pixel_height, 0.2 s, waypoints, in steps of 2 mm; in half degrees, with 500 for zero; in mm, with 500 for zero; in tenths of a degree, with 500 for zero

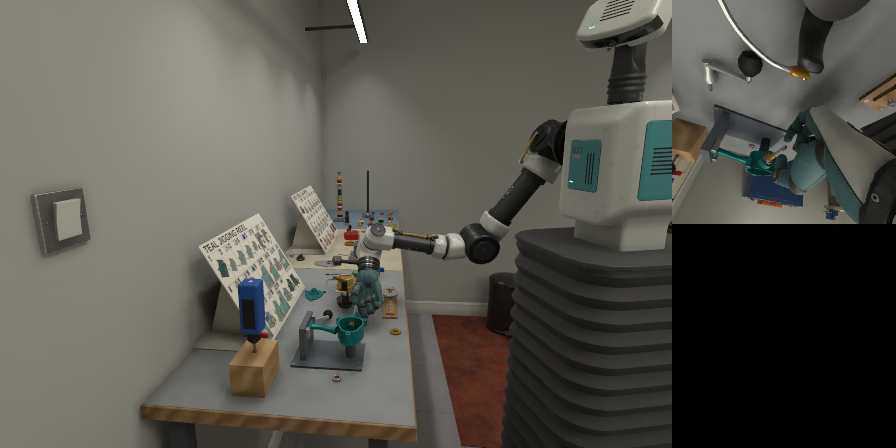R 42 431 933, -29 4 -96, 18 98 -2, 10, tips 17 29 107, 18 65 108, 6 43 73, -10 40 62, -21 39 57. Base. Camera 1300, 0 21 98, 100 2 0

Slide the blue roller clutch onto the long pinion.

R356297445500500500500t500499500i500500500m500500500r500500501l501500503 B500500500
